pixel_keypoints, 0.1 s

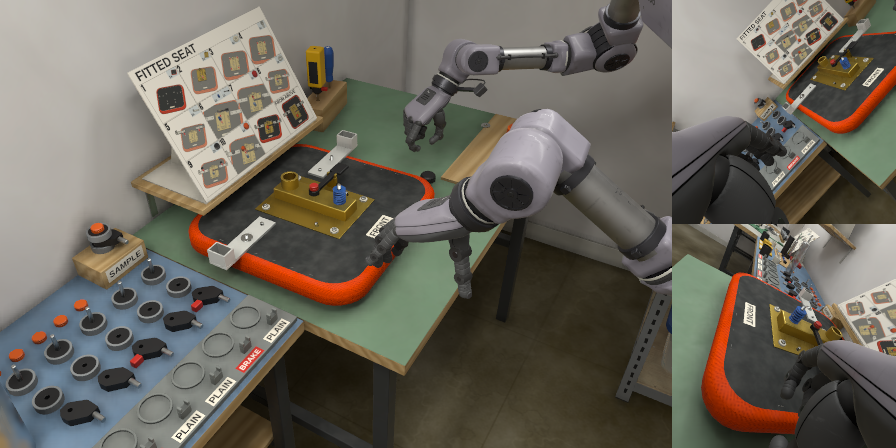R 207 -181 1477, 1 80 60, -85 32 -42, 20, tips 15 22 108, 23 71 110, 5 43 74, -11 40 66, -27 38 59. L 122 61 836, -2 82 57, 75 39 -54, 96, tips 15 12 123, 26 -105 124, 5 -106 125, -16 -106 122, -40 -102 103. Base. Camera 893, -3 -79 -62

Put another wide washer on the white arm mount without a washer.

R589315499591381499578388499t500500500i500500500m500500500r500500500l500500500 L600453498625595498554540498t500500500i500500500m500500500l500500500 B481505475
